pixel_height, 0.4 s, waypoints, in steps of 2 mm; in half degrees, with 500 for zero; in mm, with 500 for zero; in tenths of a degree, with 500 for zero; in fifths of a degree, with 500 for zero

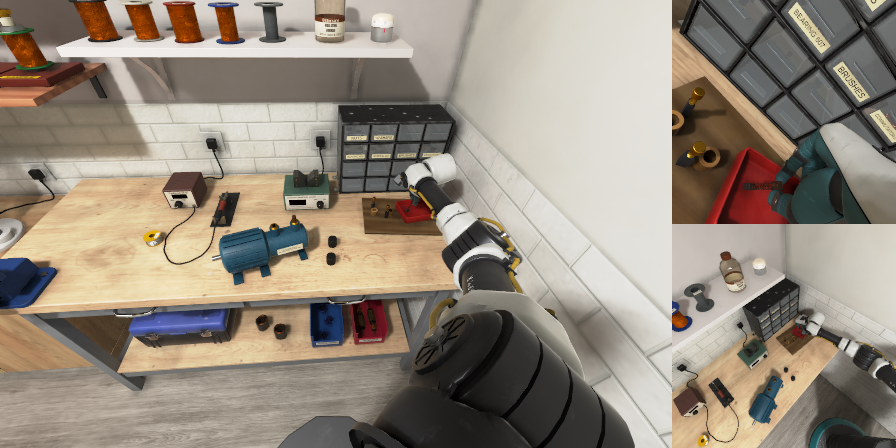R 274 580 744, 13 99 7, -13 -5 99, 0, tips 15 36 124, 16 58 125, 7 44 65, -10 42 58, -22 41 53. Base. Head -46 42. Camera 1465, 1 68 73, 100 -2 0

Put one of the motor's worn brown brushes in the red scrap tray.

R418202434500500500501t501505499i501495499m500500499l501500499 B500500500 E503500
